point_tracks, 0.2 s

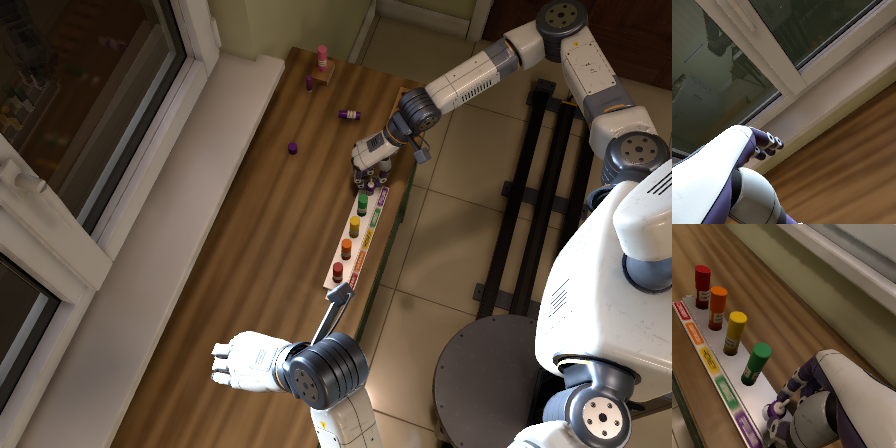R 77 -91 1502, 2 58 81, -98 17 -10, 8, tips 15 29 124, 16 61 125, 7 44 66, -10 41 58, -21 41 53. L -103 205 972, -1 40 91, 94 30 -13, 96, tips 15 12 123, 21 -106 124, 4 -106 125, -13 -107 122, -28 -104 102. Base. Camera 2144, 1 -40 -92
0: (370.0, 147.1, 1.405)
1: (374.9, 181.8, 1.504)
2: (362.8, 183.9, 1.501)
3: (0.015, 0.029, 0.124)
4: (0.016, 0.061, 0.125)
5: (0.007, 0.044, 0.066)
6: (-0.010, 0.041, 0.058)
7: (-0.021, 0.041, 0.053)
10: (256.4, 343.6, 0.862)
11: (302.0, 376.1, 0.964)
12: (228.4, 350.1, 0.979)
13: (0.015, 0.012, 0.123)
14: (0.021, -0.106, 0.124)
15: (0.004, -0.106, 0.125)
16: (-0.013, -0.107, 0.122)
17: (-0.028, -0.104, 0.102)
base: (0.000, 0.000, 0.000)

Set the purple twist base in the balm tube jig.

0: (369.6, 148.2, 1.404)
1: (372.6, 183.2, 1.503)
2: (364.0, 184.6, 1.501)
3: (0.016, 0.036, 0.122)
4: (0.017, 0.054, 0.123)
5: (0.007, 0.045, 0.065)
6: (-0.011, 0.043, 0.057)
7: (-0.021, 0.040, 0.053)
10: (256.8, 343.4, 0.862)
11: (302.2, 375.8, 0.964)
12: (228.7, 349.8, 0.979)
